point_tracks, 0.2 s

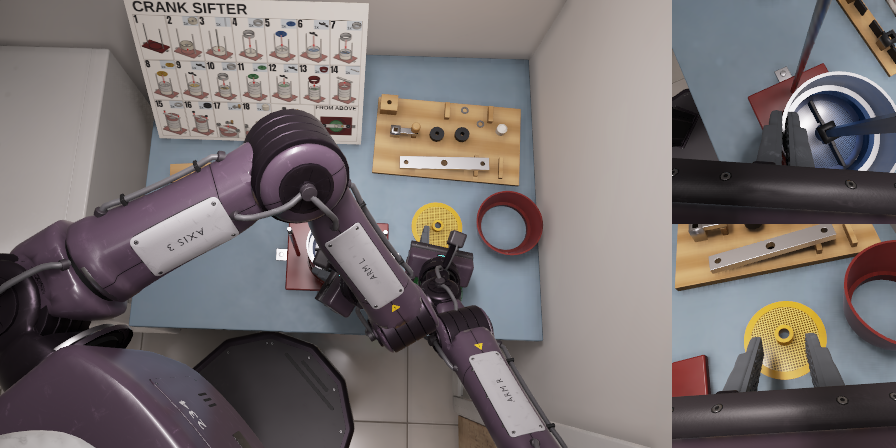R 196 22 1083, 15 -50 85, 98 21 -5, 40. L -25 80 998, -48 -10 87, 53 -82 20, 4. Base. Camera 1109, 0 -24 -97
0: (438.2, 270.8, 0.980)
1: (422.5, 231.4, 1.084)
2: (453.3, 238.0, 1.081)
10: (355.8, 281.1, 0.894)
11: (324.3, 262.8, 1.001)
12: (317.1, 274.1, 0.996)
base: (0.000, 0.000, 0.000)

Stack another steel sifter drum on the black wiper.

0: (438.2, 270.9, 0.981)
1: (422.6, 231.5, 1.084)
2: (453.4, 238.0, 1.081)
10: (356.0, 281.2, 0.896)
11: (324.2, 263.7, 1.003)
12: (318.0, 273.3, 0.999)
